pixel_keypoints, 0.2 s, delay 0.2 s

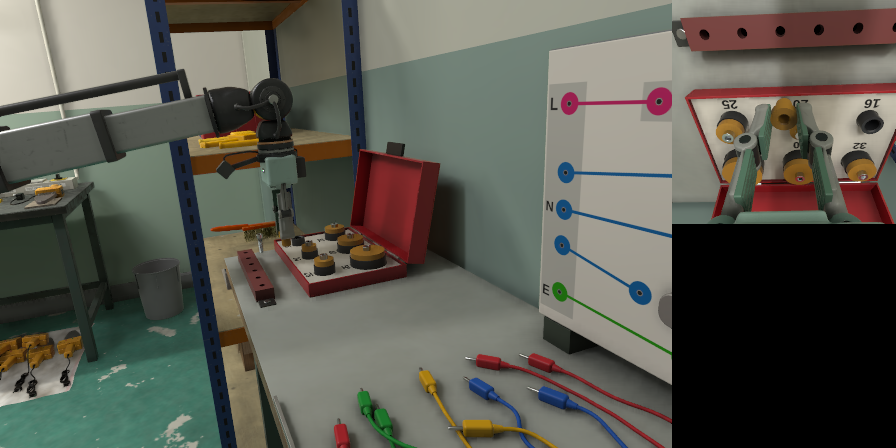R -94 8 842, 8 96 25, -32 -22 92, 23. Camera 310, -8 -96 -26

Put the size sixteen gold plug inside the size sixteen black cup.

R452402625459490635457486608
